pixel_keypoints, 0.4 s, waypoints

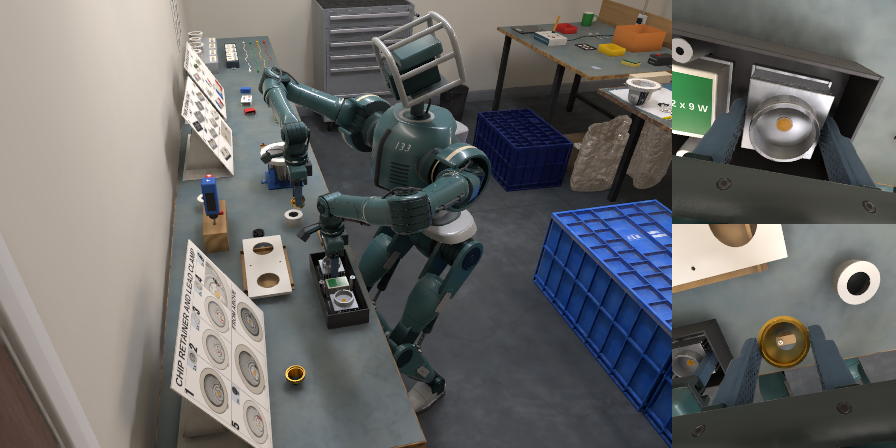R -115 -79 1522, 0 82 57, -21 -56 80, 44. L -12 119 1461, 0 82 57, -21 -56 80, 63. Base. Camera 971, 0 -82 -57

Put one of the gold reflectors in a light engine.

R459406500462467502459452498 L495509500492545504499577496
